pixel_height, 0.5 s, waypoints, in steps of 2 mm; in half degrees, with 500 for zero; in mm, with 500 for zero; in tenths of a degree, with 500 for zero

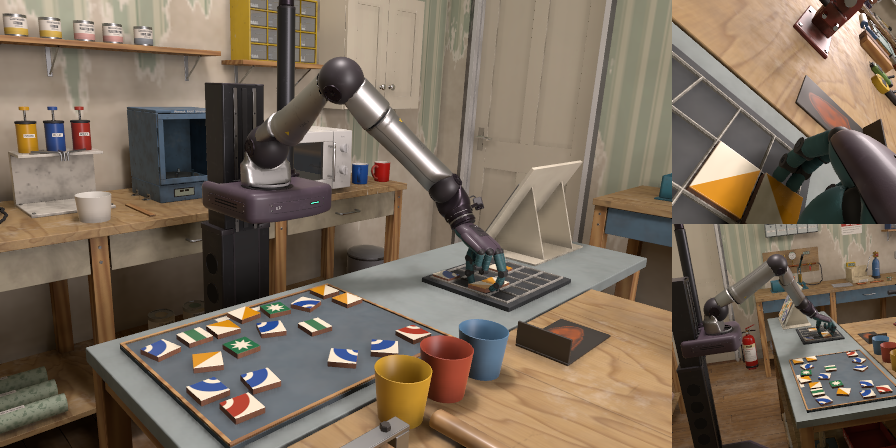R 347 421 1160, -2 99 -10, 66 -7 -75, 44, tips 15 17 124, 24 76 125, 7 76 125, -10 43 56, -22 42 51. Base. Camera 1311, 1 24 97, 100 -3 0

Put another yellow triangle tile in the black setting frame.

R482282445502500499510t500495500i500505500m500505500r500498503l500498503 B500500500
